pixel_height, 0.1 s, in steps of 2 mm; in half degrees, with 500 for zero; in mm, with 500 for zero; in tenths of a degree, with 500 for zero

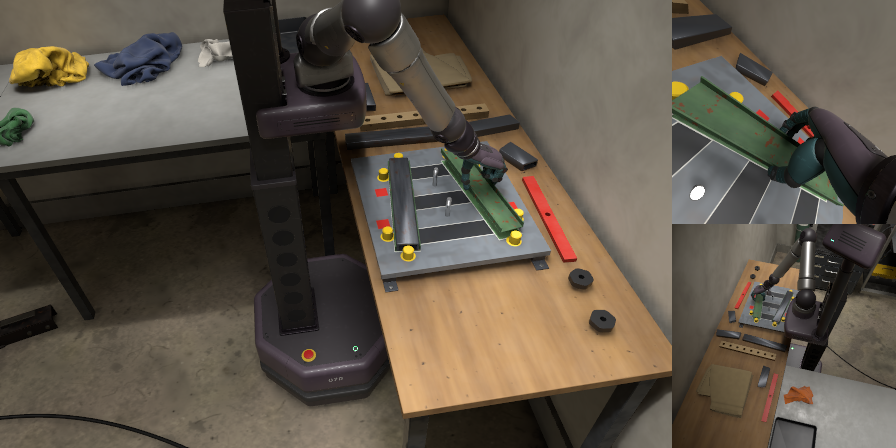R 308 881 1037, 0 100 0, 96 0 29, 53, tips 15 13 125, 23 80 125, 7 81 126, -10 43 56, -22 42 51. Base. Camera 1804, -4 70 72, 100 6 0

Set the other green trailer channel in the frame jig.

R479183458500500500485t503536491i499480496m499482495r500500500l500500500 B500500500
